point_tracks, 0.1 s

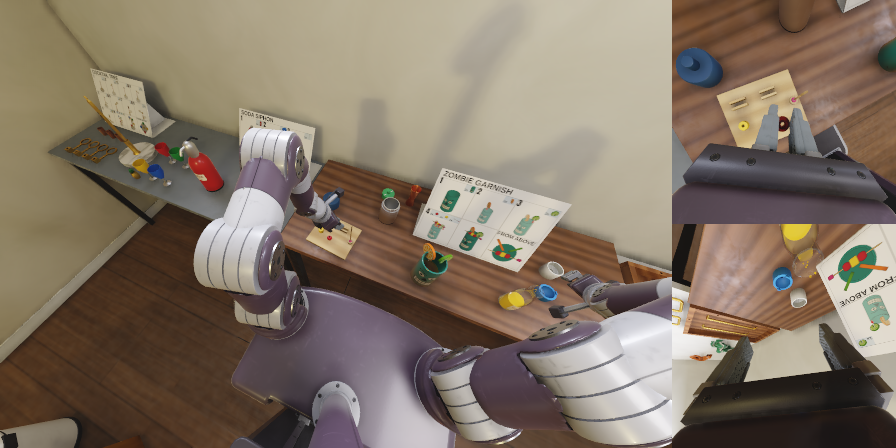R 669 183 597, 59 14 80, -47 -74 48, 93. L 7 -1 830, 41 26 87, 49 74 -46, 19. Base. Camera 856, 0 -54 -84
0: (601.8, 297.2, 0.502)
1: (608.0, 311.3, 0.570)
2: (565.2, 273.6, 0.625)
10: (321.9, 213.0, 0.725)
11: (339.6, 226.7, 0.821)
12: (334.4, 218.9, 0.839)
base: (0.000, 0.000, 0.000)

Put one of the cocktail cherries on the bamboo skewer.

0: (602.1, 297.5, 0.502)
1: (608.3, 311.6, 0.570)
2: (565.4, 273.8, 0.624)
10: (332.1, 212.9, 0.711)
11: (349.0, 226.9, 0.806)
12: (343.9, 219.4, 0.823)
